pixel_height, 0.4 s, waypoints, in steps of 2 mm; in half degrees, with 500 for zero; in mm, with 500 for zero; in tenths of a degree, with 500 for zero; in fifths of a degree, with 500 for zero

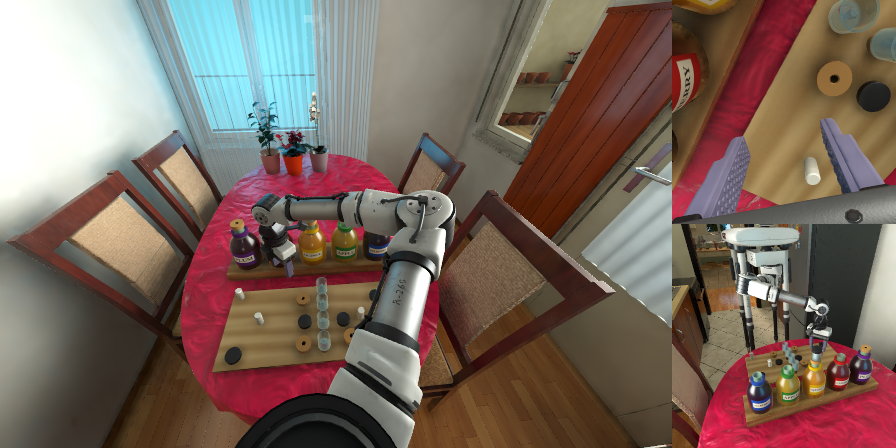R -167 553 450, 0 100 1, 74 1 -67, 59. Base. Head -11 40. Camera 1469, 0 64 77, 100 0 0

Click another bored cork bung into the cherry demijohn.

R301294412500517500500 B500500500
